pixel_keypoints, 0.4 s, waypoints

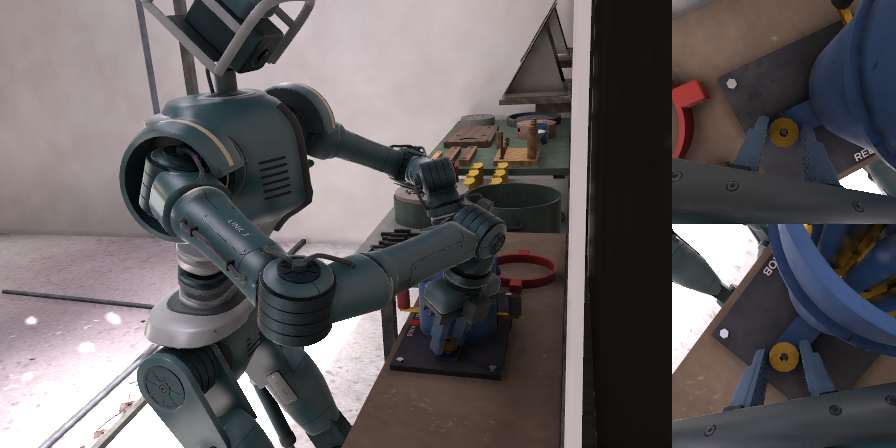R 175 181 1044, -10 82 57, 84 -23 49, 34. L 241 112 1240, 26 96 0, -84 23 -50, 34. Base. Camera 540, -8 -95 -30

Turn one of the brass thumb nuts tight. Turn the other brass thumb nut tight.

R624585498599678504621667496 L614495502620593504638584497
